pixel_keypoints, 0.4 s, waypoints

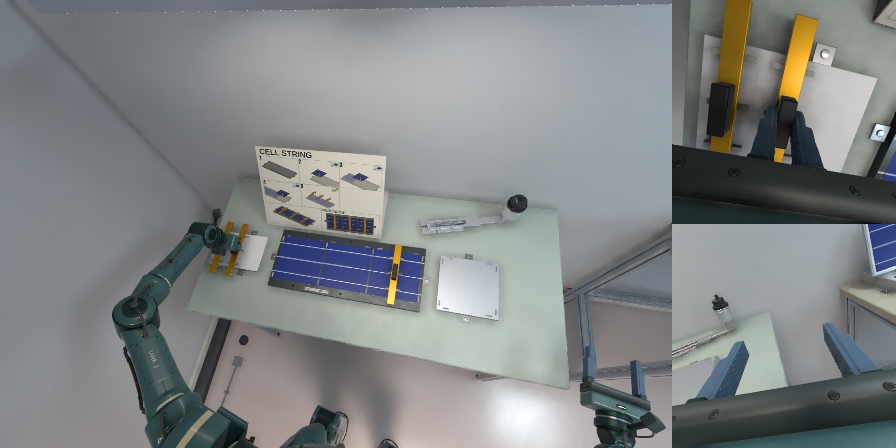R 634 310 772, 37 -79 49, 93 28 -25, 82. L -353 80 1180, 18 26 95, 97 12 -21, 15. Base. Camera 1070, -14 -45 -88

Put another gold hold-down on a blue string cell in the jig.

L380518481401530484396528481
